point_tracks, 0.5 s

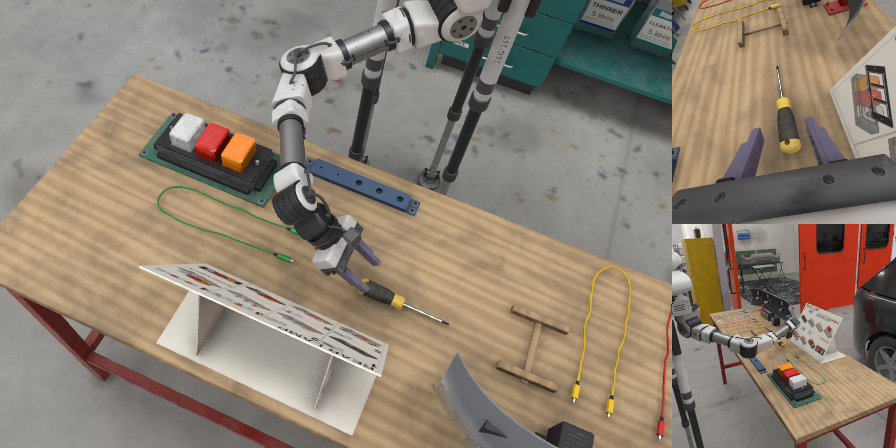R 64 100 1145, 63 62 48, -39 78 -50, 54. Base. Camera 1106, 8 -51 -86
0: (329.3, 236.5, 1.088)
1: (373.3, 257.8, 1.163)
2: (360.1, 287.9, 1.127)
base: (0.000, 0.000, 0.000)

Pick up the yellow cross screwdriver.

0: (330.8, 238.9, 1.096)
1: (374.4, 260.3, 1.172)
2: (361.0, 290.2, 1.135)
